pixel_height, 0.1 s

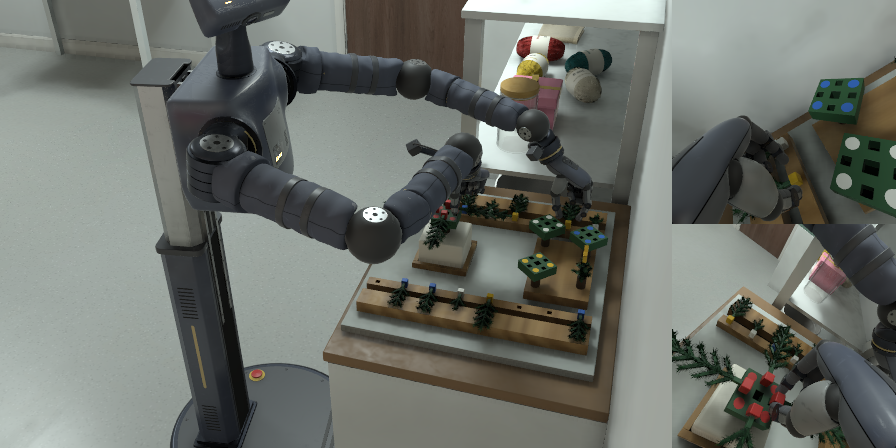R 210 940 1437, -8 100 4, 36 0 93, 2, tips 15 34 124, 16 57 126, 7 45 63, -11 42 56, -22 42 51. L 478 1022 1503, -5 99 -13, -94 0 34, 15, tips 15 -25 124, 15 -68 125, 7 -43 74, -10 -40 66, -22 -39 60. Base. Camera 1100, -3 56 83, 100 5 0

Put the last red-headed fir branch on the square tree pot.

R455206155500500500499t501512496i502488495m500500500r500500500l500500500 L568213078500500500499t500500500i500500500m500500499r500500500l500500499 B500500500
